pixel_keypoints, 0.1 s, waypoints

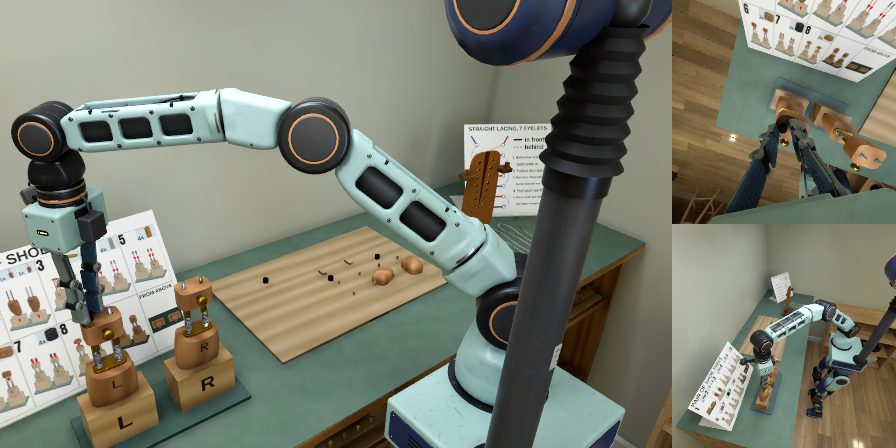R -386 126 850, -3 89 46, 28 -44 85, 21. Base. Camera 811, 3 -88 -47

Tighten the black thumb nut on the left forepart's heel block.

R237519502255630504248610497 B500500500
